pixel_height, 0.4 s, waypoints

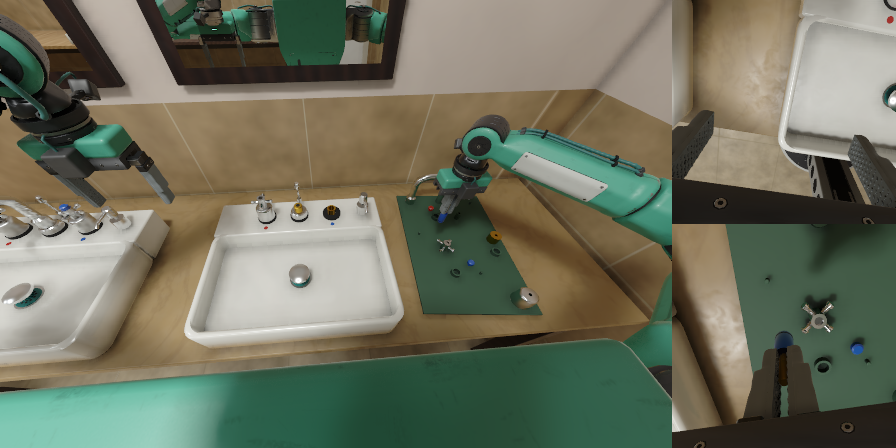R 304 448 424, 1 100 0, 100 -1 8, 7. L -361 276 288, -1 100 0, 100 1 8, 110. Base. Camera 626, 0 77 64, 100 0 0

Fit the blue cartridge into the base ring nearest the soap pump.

R394187230500500500493 L131196351 B500500500
